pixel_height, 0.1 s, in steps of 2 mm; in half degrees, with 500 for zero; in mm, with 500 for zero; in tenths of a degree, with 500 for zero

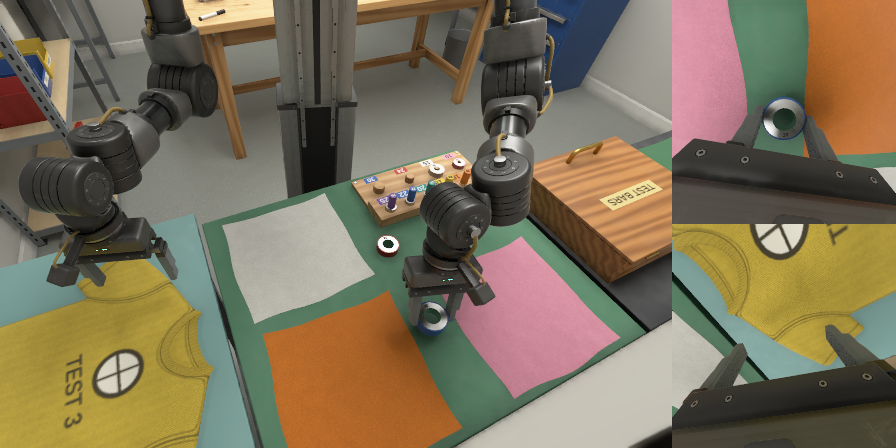R -330 528 325, 0 100 0, -99 0 -12, 110. L 180 565 275, 3 97 -25, -99 0 -12, 54. Base. Camera 1406, 2 76 65, 100 -2 0

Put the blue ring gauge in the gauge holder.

R135274439 L423297429500501500494 B500500500
